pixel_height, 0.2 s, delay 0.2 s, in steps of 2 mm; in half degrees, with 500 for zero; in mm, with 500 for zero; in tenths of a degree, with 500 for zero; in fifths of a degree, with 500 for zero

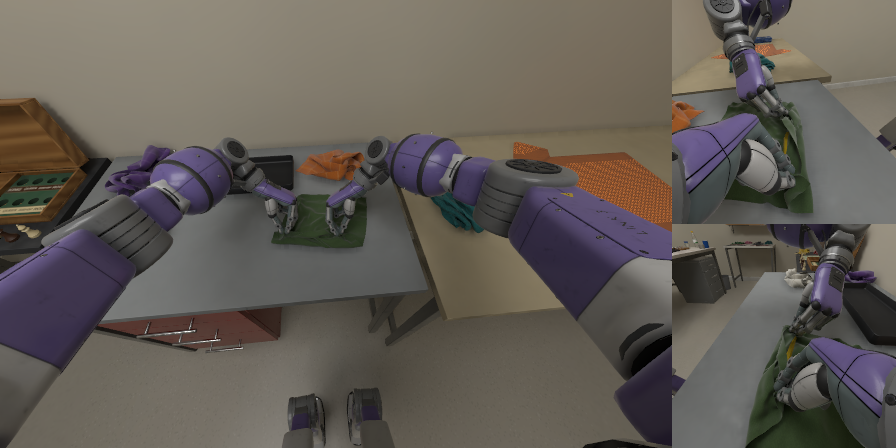R 16 511 339, 4 86 -52, -98 12 13, 0, tips 15 51 122, 24 60 125, 6 53 123, -10 43 56. L -138 509 342, 4 87 -48, -98 -7 -20, 0, tips 15 -38 125, 21 -50 125, 7 -48 126, -10 -43 56. Base. Head -5 55. Camera 1341, 0 82 58, 100 0 0

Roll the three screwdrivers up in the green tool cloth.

R341229415500500500501t503519490i498489496m500493496r500499500 L285228416500500500501t503470487i499513495m497514492r500501501 B500500500
